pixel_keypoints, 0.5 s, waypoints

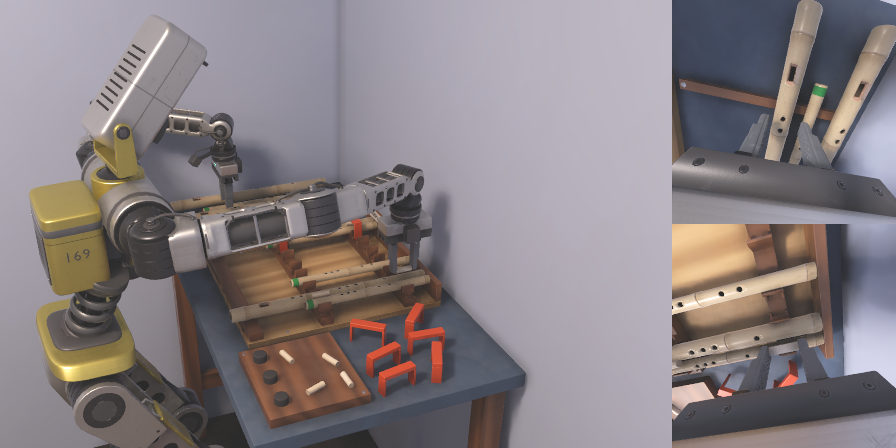R 152 92 1775, 0 89 45, 93 -17 33, 39. L -298 -68 2147, 0 89 46, -36 -42 83, 42. Base. Camera 988, 0 -89 -45

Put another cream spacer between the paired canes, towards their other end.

R568496503555570503576564502 L388408503388462502394475503 B500500500
